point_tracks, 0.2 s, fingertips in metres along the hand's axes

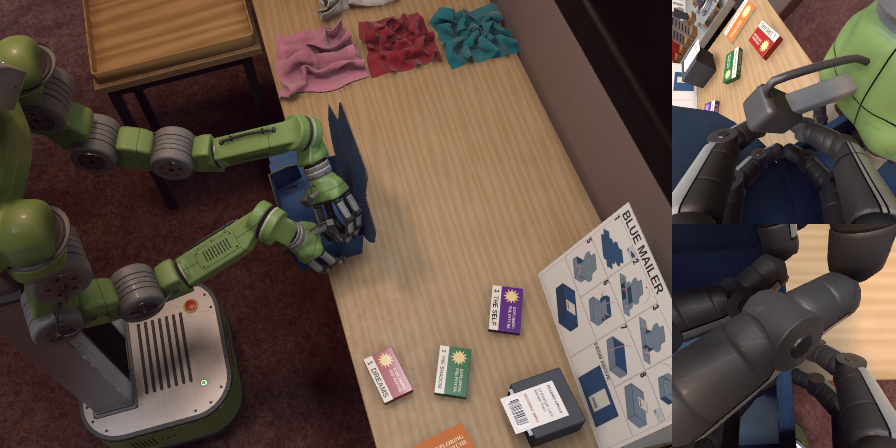R -6 73 1828, 56 30 77, 24 83 -50, 6, tips 18 -11 145, 18 11 145, -18 13 144, -18 -11 144. L 25 25 1751, 40 88 24, -75 16 64, 0, tips 19 5 146, 18 -8 146, -18 -7 146, -18 6 146. Base. Camera 2398, -9 -50 -86
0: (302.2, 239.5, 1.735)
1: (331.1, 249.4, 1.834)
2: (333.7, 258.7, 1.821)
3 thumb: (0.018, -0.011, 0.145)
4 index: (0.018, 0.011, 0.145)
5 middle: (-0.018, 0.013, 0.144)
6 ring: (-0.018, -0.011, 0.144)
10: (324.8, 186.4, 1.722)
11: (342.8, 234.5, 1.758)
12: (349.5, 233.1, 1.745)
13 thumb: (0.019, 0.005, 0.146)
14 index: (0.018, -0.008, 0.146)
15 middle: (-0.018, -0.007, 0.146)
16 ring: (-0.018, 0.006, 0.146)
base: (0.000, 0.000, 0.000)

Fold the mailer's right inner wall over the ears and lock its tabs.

0: (302.3, 239.7, 1.736)
1: (331.5, 250.7, 1.833)
2: (333.5, 257.9, 1.823)
3 thumb: (0.018, -0.005, 0.143)
4 index: (0.018, 0.004, 0.143)
5 middle: (-0.018, 0.009, 0.143)
6 ring: (-0.018, -0.010, 0.145)
10: (325.3, 186.9, 1.723)
11: (343.2, 235.0, 1.758)
12: (350.0, 233.7, 1.745)
13 thumb: (0.019, 0.002, 0.145)
14 index: (0.018, -0.003, 0.145)
15 middle: (-0.018, -0.002, 0.144)
16 ring: (-0.018, 0.001, 0.144)
